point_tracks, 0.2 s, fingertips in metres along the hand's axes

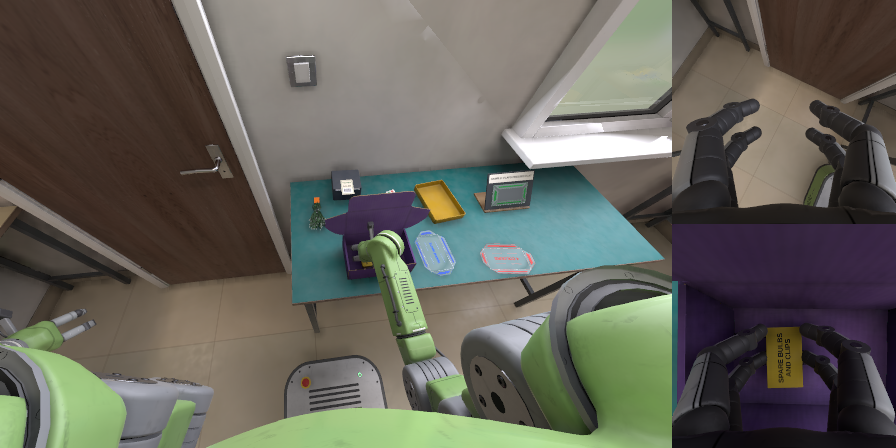R 109 101 874, -8 15 99, 99 -12 10, 35, tips 18 -26 147, 18 25 146, -18 27 147, -18 -27 147. L -673 259 606, -31 6 95, 84 -44 30, 55, tips 18 36 146, 18 -35 146, -18 -35 146, -18 35 146. Base. Camera 810, 0 -56 -83
0: (372.6, 249.5, 0.755)
1: (357.5, 251.8, 0.871)
2: (372.3, 249.8, 0.876)
3 thumb: (0.018, -0.026, 0.147)
4 index: (0.018, 0.025, 0.146)
5 middle: (-0.018, 0.027, 0.147)
6 ring: (-0.018, -0.027, 0.147)
10: (23.0, 346.3, 0.492)
11: (84.3, 317.6, 0.617)
12: (49.1, 334.7, 0.594)
13 thumb: (0.018, 0.036, 0.146)
14 index: (0.018, -0.035, 0.146)
15 middle: (-0.018, -0.035, 0.146)
16 ring: (-0.018, 0.035, 0.146)
base: (0.000, 0.000, 0.000)

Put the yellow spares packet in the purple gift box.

0: (372.2, 250.4, 0.759)
1: (357.2, 252.5, 0.875)
2: (372.1, 250.5, 0.880)
4 index: (0.018, 0.026, 0.147)
5 middle: (-0.018, -0.010, 0.131)
6 ring: (-0.018, 0.010, 0.131)
10: (23.0, 346.4, 0.491)
11: (84.4, 317.6, 0.617)
12: (49.0, 334.8, 0.594)
14 index: (0.018, -0.036, 0.146)
15 middle: (-0.018, -0.036, 0.146)
16 ring: (-0.018, 0.036, 0.146)
